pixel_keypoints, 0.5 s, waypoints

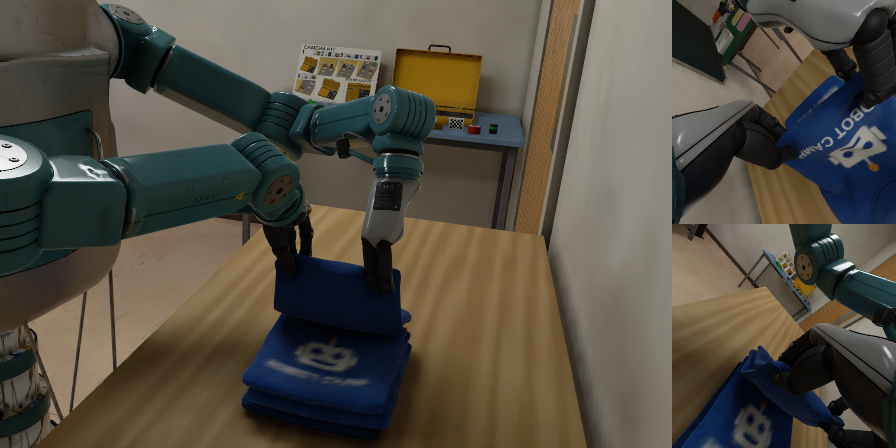R -61 57 900, 7 86 50, 23 -51 83, 5, tips 15 38 123, 21 57 126, 3 59 126. L 63 74 875, 7 86 50, 23 -51 83, 1, tips 17 -39 124, 21 -57 126, 4 -55 125. Base. Camera 535, 7 -94 -34

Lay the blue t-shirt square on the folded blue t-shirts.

R438485477447601487451587482t505536481i499474487m501486493 L536505477541611482540622486t504464480i498526487m500511494 B500501500
